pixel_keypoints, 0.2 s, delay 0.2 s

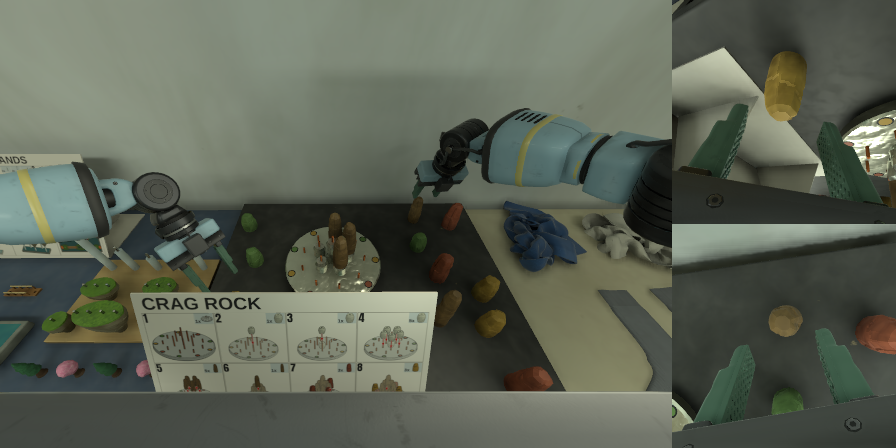R 258 -90 690, -4 40 92, 99 -7 7, 50. L -255 118 523, 38 83 40, 63 -55 55, 56. Base. Head 0 46. Camera 566, 0 -70 -72

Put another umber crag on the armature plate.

R606416509575454508599452508 L348512500 B500500500
